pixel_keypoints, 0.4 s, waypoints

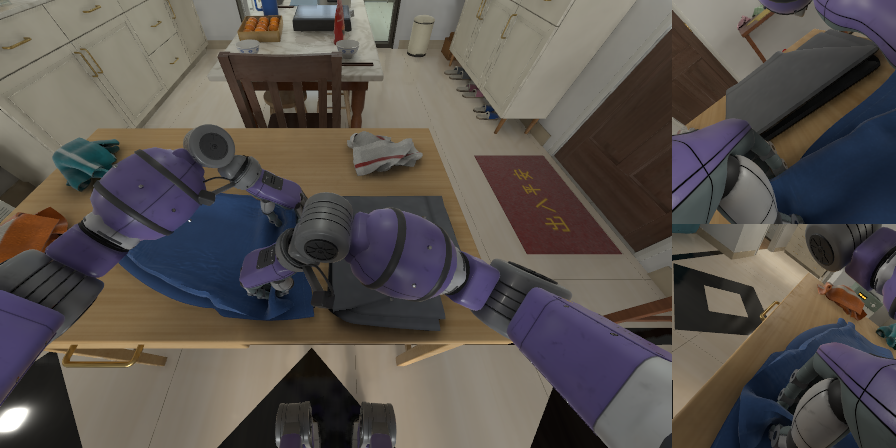R -119 130 448, -1 58 82, -100 0 -1, 9, tips 16 36 123, 21 59 124, 4 62 124, -12 59 122. L -110 -3 542, 0 58 81, -100 0 -1, 30, tips 14 -23 124, 21 -68 125, 4 -69 125, -13 -68 121. Base. Head 0 54. Camera 1216, 0 -58 -81

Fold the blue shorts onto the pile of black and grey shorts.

R423561511451600508427600508t500490502i501510502m500506502r500508500 L442443508447498506456498506t504465488i499520494m500511496r500506500 B500500500
